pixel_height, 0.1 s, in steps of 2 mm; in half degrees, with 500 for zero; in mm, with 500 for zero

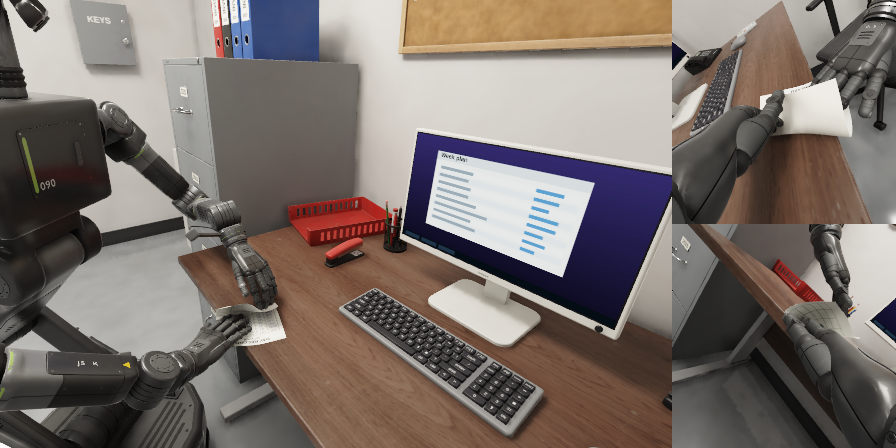R -256 611 621, 15 90 42, 29 -44 85, 30, tips 56 104 75, 27 144 97, 4 154 102, -18 145 97, -40 123 85. L -215 533 758, 1 99 -14, -75 10 65, 0, tips 55 -104 74, 21 -107 124, 5 -106 125, -13 -107 122, -32 -103 103. Camera 1285, 1 39 92, 100 -2 0

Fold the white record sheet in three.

R217363334496500502485t500500500i500497504m500490511r501501500l500500500 L247300369501500501501i500501501m500500500r500500499
